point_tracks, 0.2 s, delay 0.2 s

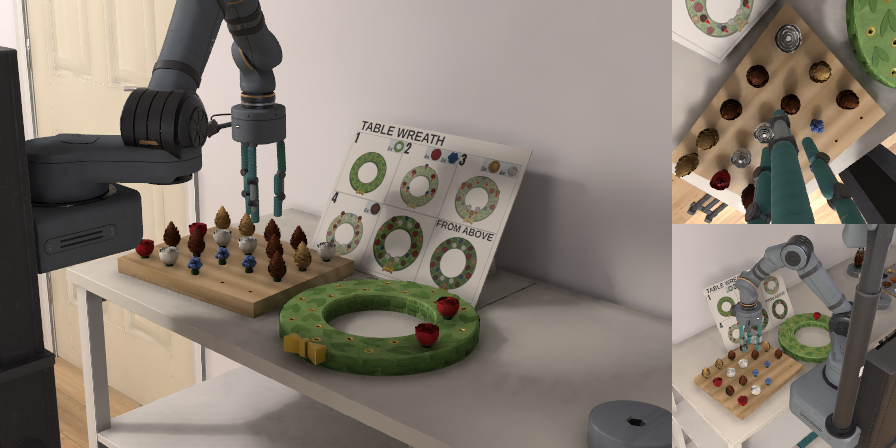R -142 -26 1815, 0 96 29, 71 21 -67, 49. Camera 649, 1 -95 -30
0: (258.4, 147.2, 1.779)
1: (248.2, 205.8, 1.838)
2: (272.0, 213.0, 1.791)

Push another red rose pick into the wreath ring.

0: (221.1, 139.2, 1.844)
1: (212.2, 195.9, 1.903)
2: (234.3, 202.8, 1.857)
